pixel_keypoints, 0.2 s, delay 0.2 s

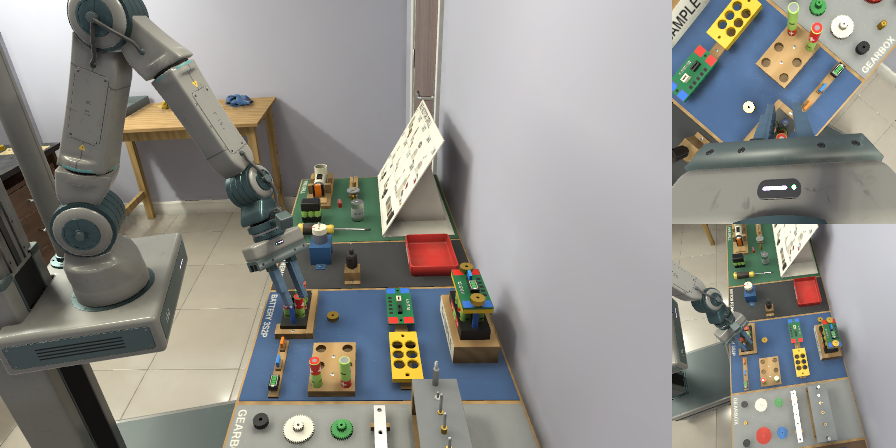R -79 136 861, 36 93 9, -74 35 -58, 24. Base. Camera 623, -6 -88 -48

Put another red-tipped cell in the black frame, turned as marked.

R456551411492636414472655411 B500500500
